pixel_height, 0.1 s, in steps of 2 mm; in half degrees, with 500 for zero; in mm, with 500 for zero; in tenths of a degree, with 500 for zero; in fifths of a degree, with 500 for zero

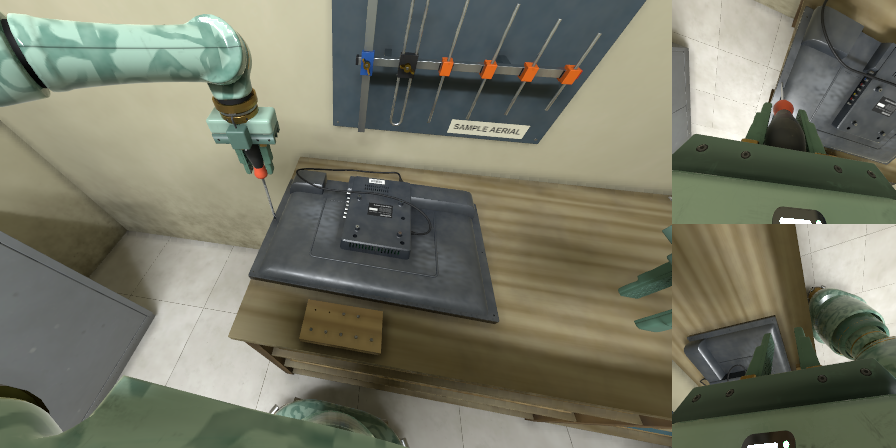R 370 294 99, -1 100 0, -20 -1 -98, 30. L -163 341 411, 2 100 2, 100 -2 -5, 35. Base. Head 11 53. Camera 1262, 0 80 61, 100 0 0

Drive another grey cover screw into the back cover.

R644305484 L259168457500563500465
